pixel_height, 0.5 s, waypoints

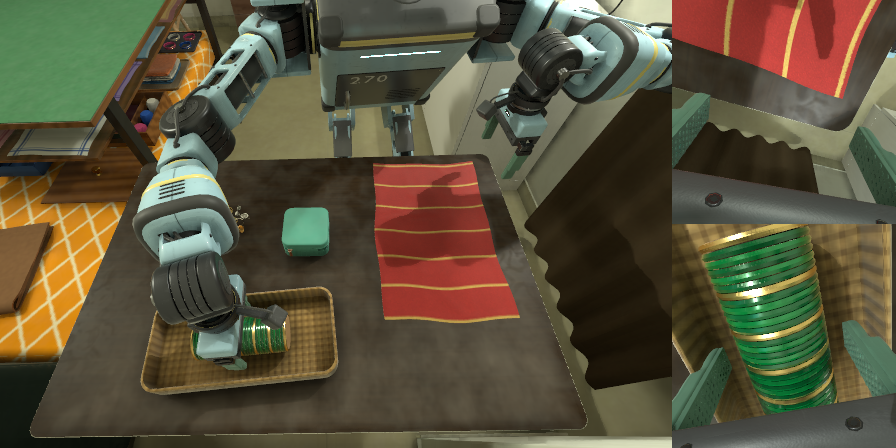R -176 557 143, -1 100 0, 8 0 -100, 88. L 339 504 511, 0 100 1, -9 -1 100, 110. Base. Camera 604, -2 84 55, 100 2 0

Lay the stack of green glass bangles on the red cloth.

R243335030500501500500 L496152100
